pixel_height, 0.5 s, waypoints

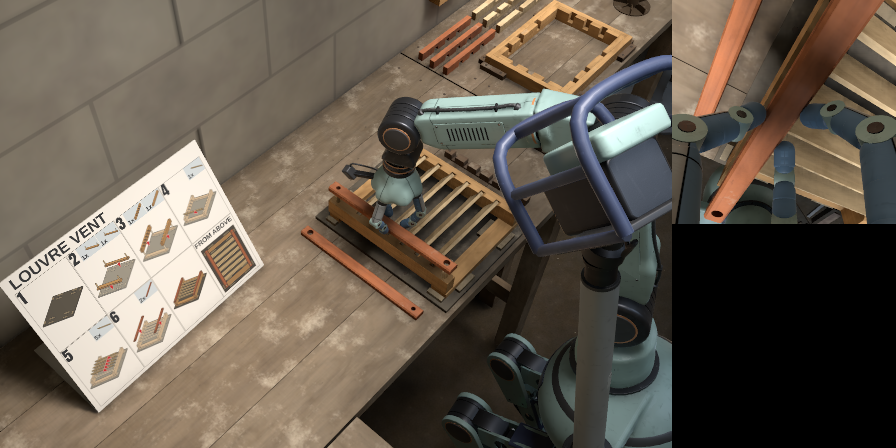R 110 1157 927, -2 100 -2, 68 3 73, 30, tips 0 -24 146, 19 12 146, -19 12 146. Base. Camera 1260, 0 78 62, 100 0 0

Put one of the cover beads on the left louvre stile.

R391227081502500499485t500506498i500496499m500496499 B500500500
